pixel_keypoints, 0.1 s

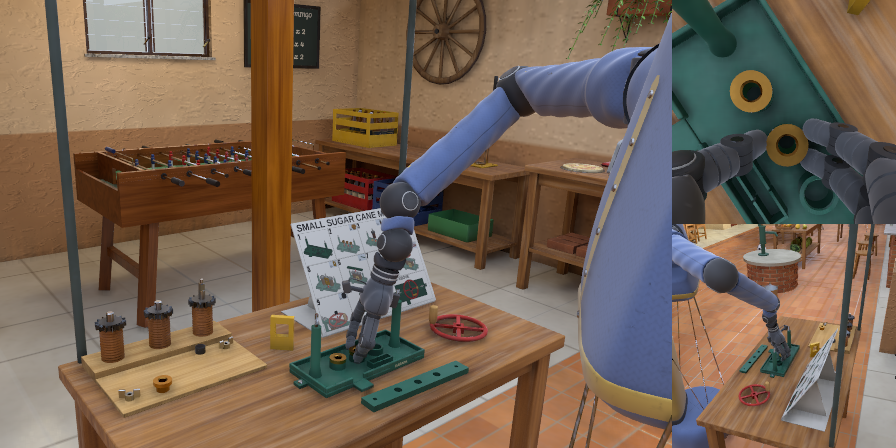R 51 287 1379, -30 92 26, -5 -28 96, 30, tips 0 -26 177, 15 27 178, -15 26 178. Base. Camera 685, 3 -96 -27

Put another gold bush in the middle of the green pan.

R537615500522693498520675502t500497500i500503500m500503500 B500500500
